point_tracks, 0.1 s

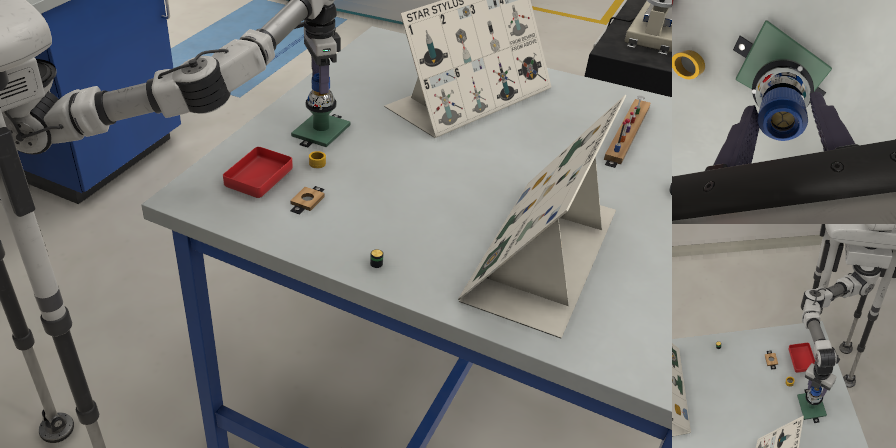R -36 -331 1787, 0 78 62, -28 -60 75, 51. Base. Camera 978, 1 -79 -62
0: (318.8, 32.8, 1.713)
1: (323.5, 88.1, 1.761)
2: (315.3, 74.1, 1.814)
base: (0.000, 0.000, 0.000)

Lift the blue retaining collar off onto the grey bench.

0: (319.2, 32.9, 1.712)
1: (316.2, 88.3, 1.760)
2: (322.7, 73.8, 1.814)
